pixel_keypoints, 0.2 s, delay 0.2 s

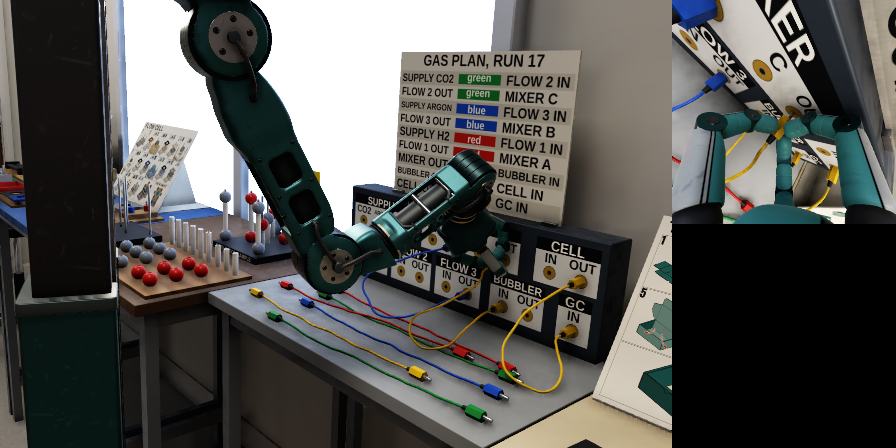R 298 72 1190, 61 58 55, 76 -22 -61, 11, tips 0 -17 137, 8 5 134, -14 8 137. Base. Camera 456, 3 -97 -22

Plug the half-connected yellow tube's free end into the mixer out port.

R626508495656552498666549504t500506496i497498498m507494494 B500500500
